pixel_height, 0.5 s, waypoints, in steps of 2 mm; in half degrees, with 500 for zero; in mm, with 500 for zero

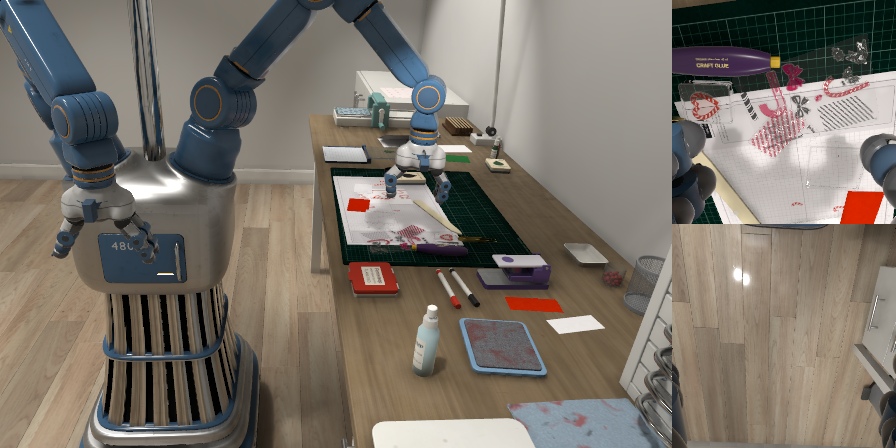R -356 445 771, 0 100 0, 100 0 8, 115, tips 0 -72 116, 15 70 117, -15 70 117. L 205 456 1110, -1 100 0, -100 -1 1, 85, tips 0 55 116, 15 -53 117, -15 -53 117. Camera 1345, 2 44 90, 100 -5 0

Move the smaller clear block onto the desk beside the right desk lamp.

R105247450 L444209422500509499483t500488499i500509500m500509500
